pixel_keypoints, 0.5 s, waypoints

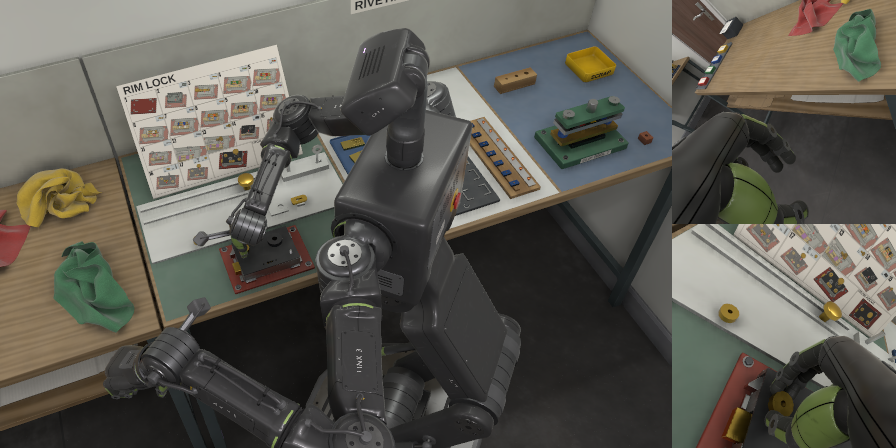R -220 60 1656, 2 65 76, -27 -73 63, 16, tips 16 34 124, 24 64 125, 6 67 125, -10 41 57, -22 41 51. L -319 272 1180, 2 64 77, 92 29 -27, 36, tips 15 -21 125, 24 -72 126, 6 -72 126, -10 -40 66, -22 -39 60. Base. Camera 2169, -2 -65 -76

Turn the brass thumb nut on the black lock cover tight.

R402484500410545498405522502t500492500i500506500m500506500r500499502l500499502 L294685500327748499296729500i500500500m500500500r500500500l500500500 B500500500
